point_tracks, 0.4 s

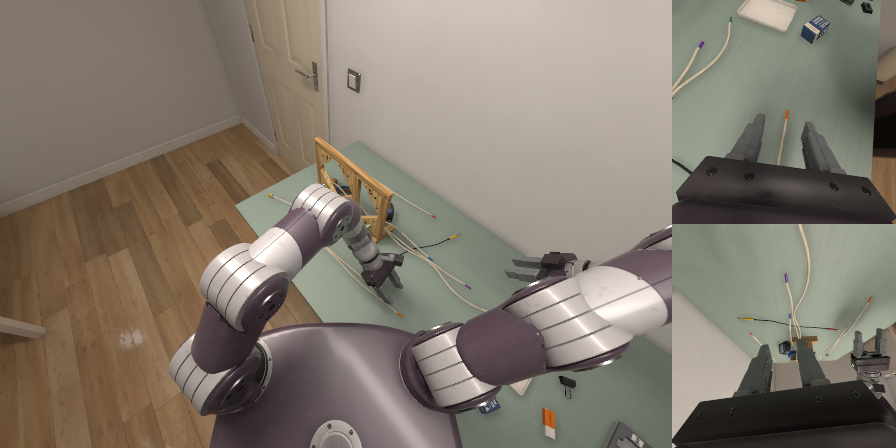R 500 122 676, -42 5 91, -69 63 -36, 36. L 176 211 749, 53 78 34, -62 63 -47, 52. Base. Head 0 54. Camera 825, 0 -59 -81
0: (569.9, 272.7, 0.567)
1: (518.2, 259.9, 0.686)
2: (509.7, 273.7, 0.666)
10: (373.5, 263.3, 0.708)
11: (385.8, 300.3, 0.732)
12: (397.7, 282.6, 0.766)
base: (0.000, 0.000, 0.000)
head: (-0.001, 0.943)

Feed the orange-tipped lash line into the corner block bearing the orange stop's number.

0: (569.6, 272.4, 0.568)
1: (518.0, 259.7, 0.686)
2: (509.4, 273.5, 0.666)
10: (373.4, 274.6, 0.741)
11: (383.3, 309.4, 0.769)
12: (395.6, 292.6, 0.801)
